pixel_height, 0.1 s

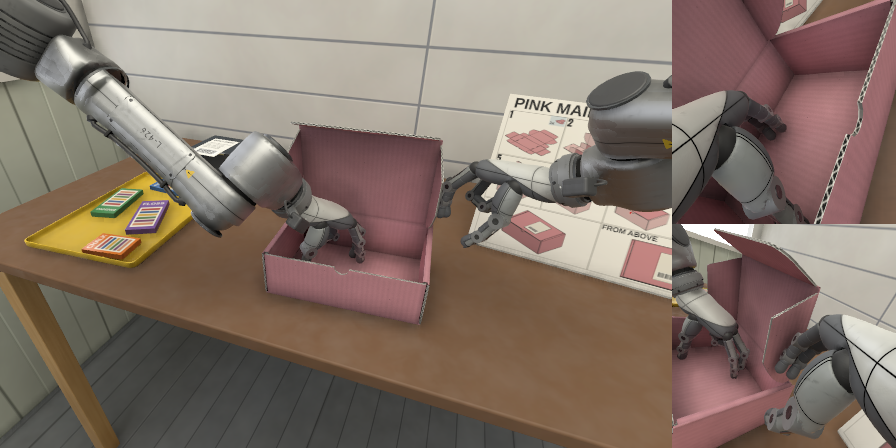R 192 284 472, -43 89 13, -41 -32 85, 43, tips 14 21 134, 25 78 135, 7 81 135, -11 43 71. L 4 395 505, 1 100 2, -81 2 -59, 99, tips 9 8 133, 25 -108 135, 6 -107 134, -11 -43 72. Base. Camera 411, 2 52 85, 100 -3 0

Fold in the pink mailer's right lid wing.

R440218128522485496501t500500500i501500500m500500500r500500500 L328272000498500501501t500497501i500499500m500496503r500500500 B500500500
